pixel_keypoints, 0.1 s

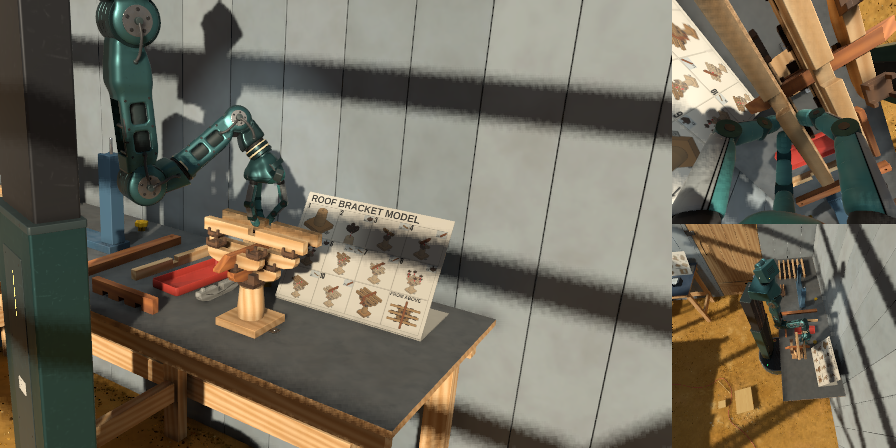R -177 -13 1568, -5 98 21, -100 -6 4, 17, tips 0 -13 150, 22 13 153, -11 7 149. Base. Camera 696, 7 -96 -29

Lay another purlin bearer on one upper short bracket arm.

R427420500430492501421492500t500505498i484491492m507496496 B500500500
